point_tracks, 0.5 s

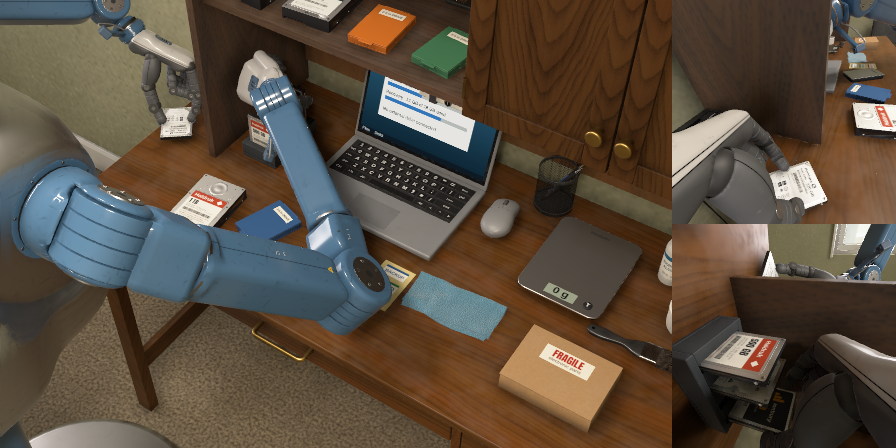R -104 -284 2135, 48 -10 87, -82 -40 41, 43, tips 22 21 177, 22 105 178, 9 64 89, -15 61 79, -31 59 72. L -355 -244 2200, 5 94 33, -100 7 -3, 28, tips 22 -32 176, 23 -99 178, 9 -64 90, -14 -61 80, -32 -59 72. Camera 2204, -3 -69 -72
0: (256.7, 90.7, 2.030)
1: (298.9, 96.8, 2.122)
2: (275.7, 86.9, 2.147)
3: (0.022, 0.021, 0.177)
4: (0.022, 0.105, 0.178)
5: (0.009, 0.064, 0.089)
6: (-0.015, 0.061, 0.079)
7: (-0.031, 0.059, 0.072)
10: (170.3, 60.2, 2.161)
11: (165.4, 114.5, 2.199)
12: (186.8, 113.2, 2.201)
13: (0.022, -0.032, 0.176)
14: (0.023, -0.099, 0.178)
15: (0.009, -0.064, 0.090)
16: (-0.014, -0.061, 0.080)
17: (-0.032, -0.059, 0.072)

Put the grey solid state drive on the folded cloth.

0: (255.9, 81.9, 2.014)
1: (295.6, 87.4, 2.108)
2: (277.9, 79.9, 2.128)
3: (0.023, 0.049, 0.172)
4: (0.025, 0.078, 0.172)
10: (168.0, 53.4, 2.145)
11: (166.5, 107.9, 2.183)
12: (181.1, 107.0, 2.184)
13: (0.023, -0.056, 0.171)
14: (0.025, -0.076, 0.171)
17: (-0.031, -0.059, 0.072)
